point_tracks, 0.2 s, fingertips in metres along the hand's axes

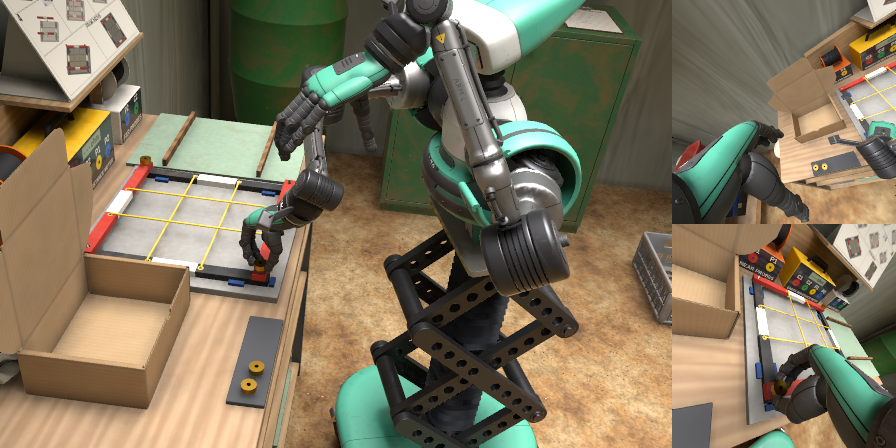R -135 69 1289, -10 83 55, -75 -42 51, 16, tips 14 31 124, 23 63 125, 6 60 125, -10 43 57, -22 41 52. L -11 -106 944, -9 83 55, 98 -2 20, 96, tips 15 12 123, 21 -106 124, 4 -106 125, -13 -107 122, -28 -104 102. Base. Camera 1701, 9 -83 -55
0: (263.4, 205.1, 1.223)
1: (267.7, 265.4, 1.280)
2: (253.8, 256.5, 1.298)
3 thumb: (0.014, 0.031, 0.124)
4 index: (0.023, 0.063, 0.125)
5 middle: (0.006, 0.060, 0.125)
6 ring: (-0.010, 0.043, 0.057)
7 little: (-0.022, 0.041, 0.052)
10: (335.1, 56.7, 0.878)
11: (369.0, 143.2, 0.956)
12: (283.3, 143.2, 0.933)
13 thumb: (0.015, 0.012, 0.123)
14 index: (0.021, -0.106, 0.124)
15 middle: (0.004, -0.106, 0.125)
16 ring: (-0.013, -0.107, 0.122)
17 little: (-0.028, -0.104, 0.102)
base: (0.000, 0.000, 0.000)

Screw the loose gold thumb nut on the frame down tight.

0: (262.7, 205.6, 1.222)
1: (264.3, 263.9, 1.283)
2: (257.2, 258.3, 1.295)
3 thumb: (0.019, 0.050, 0.118)
4 index: (0.022, 0.056, 0.123)
5 middle: (0.006, 0.053, 0.122)
7 little: (-0.022, 0.041, 0.051)
10: (334.3, 57.5, 0.879)
11: (368.4, 143.8, 0.956)
12: (282.7, 143.9, 0.933)
